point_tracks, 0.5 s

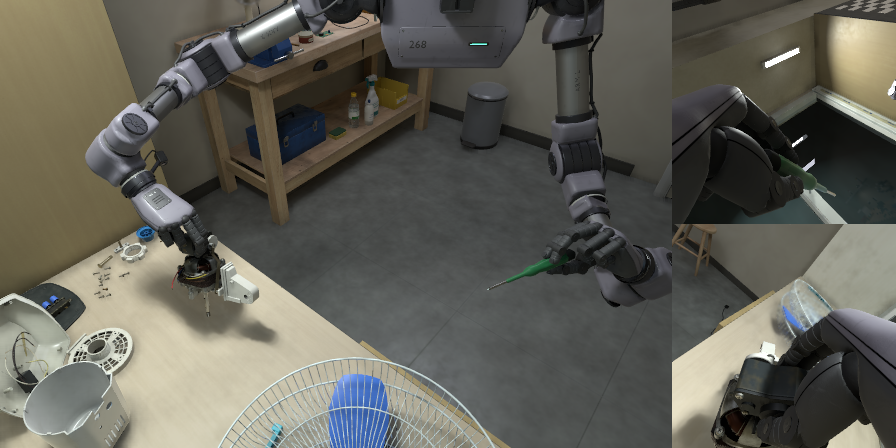R -284 42 873, 18 80 57, 81 21 -55, 36, tips 15 16 124, 22 66 125, 5 69 126, -12 43 55, -28 40 51. L 349 59 705, -92 36 -17, 27 88 39, 9, tips 15 -33 124, 21 -57 125, 5 -56 125, -12 -43 56, -28 -40 50. Base. Camera 797, -4 -76 -65
0: (167.9, 193.3, 0.805)
1: (183.2, 241.0, 0.889)
2: (201.0, 247.6, 0.858)
3: (0.015, 0.016, 0.124)
4: (0.022, 0.066, 0.125)
5: (0.005, 0.069, 0.126)
6: (-0.012, 0.043, 0.055)
7: (-0.028, 0.040, 0.051)
10: (613.4, 232.5, 0.725)
11: (553.5, 267.3, 0.710)
12: (552.1, 252.0, 0.699)
13: (0.015, -0.033, 0.124)
14: (0.021, -0.057, 0.125)
15: (0.005, -0.056, 0.125)
16: (-0.012, -0.043, 0.056)
17: (-0.028, -0.040, 0.050)
base: (0.000, 0.000, 0.000)

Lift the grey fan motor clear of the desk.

0: (170.3, 185.7, 0.817)
1: (187.8, 235.8, 0.893)
2: (203.1, 237.6, 0.875)
3: (0.018, 0.048, 0.115)
4: (0.021, 0.049, 0.120)
5: (0.005, 0.052, 0.119)
6: (-0.012, 0.042, 0.056)
7: (-0.027, 0.040, 0.051)
10: (613.3, 232.7, 0.725)
11: (553.2, 265.1, 0.708)
12: (552.2, 254.5, 0.700)
13: (0.018, -0.054, 0.117)
14: (0.020, -0.046, 0.121)
15: (0.005, -0.047, 0.121)
16: (-0.012, -0.042, 0.056)
17: (-0.027, -0.039, 0.051)
